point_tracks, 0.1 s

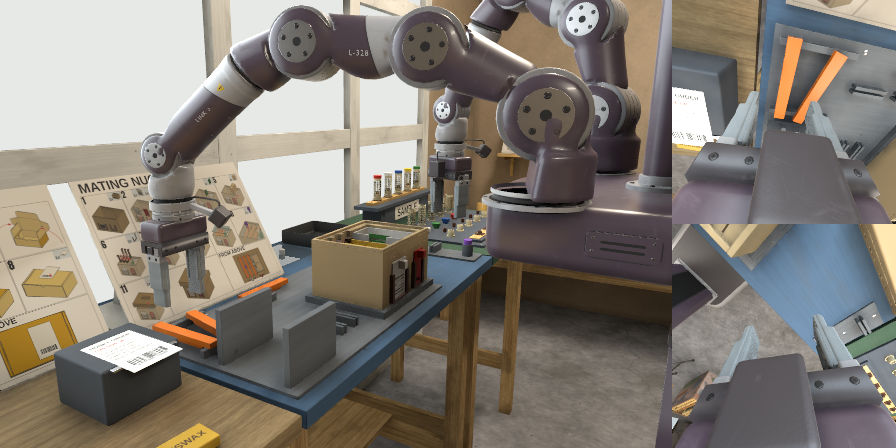R 258 -33 1187, 1 98 21, -47 -18 87, 70. L -253 110 838, 1 98 22, 53 -19 82, 60. Base. Camera 379, -1 -98 -21
0: (449.0, 156.2, 1.162)
1: (460.4, 211.8, 1.148)
2: (434.7, 205.6, 1.226)
10: (173.1, 218.4, 0.811)
11: (197.6, 283.5, 0.871)
12: (158.9, 298.4, 0.805)
base: (0.000, 0.000, 0.000)

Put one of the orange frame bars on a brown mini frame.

0: (448.9, 156.2, 1.162)
1: (460.3, 211.8, 1.148)
2: (434.6, 205.6, 1.226)
10: (174.9, 229.4, 0.817)
11: (194.2, 295.4, 0.867)
12: (166.4, 306.7, 0.819)
base: (0.000, 0.000, -0.001)
